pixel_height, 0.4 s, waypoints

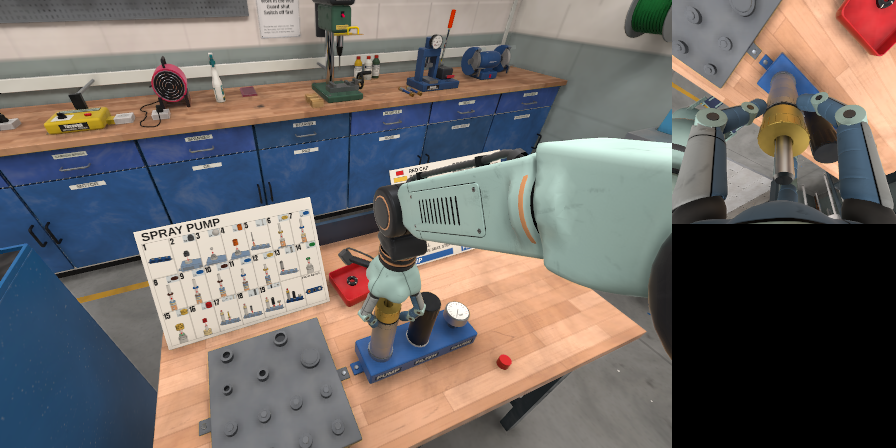R 98 497 346, 0 100 1, 83 0 56, 45, tips 0 -31 147, 29 8 146, -20 24 146. Base. Camera 669, 0 62 78, 100 0 0

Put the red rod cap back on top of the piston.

R386312172500501500517t500492500i506511501m487497501 B500500500
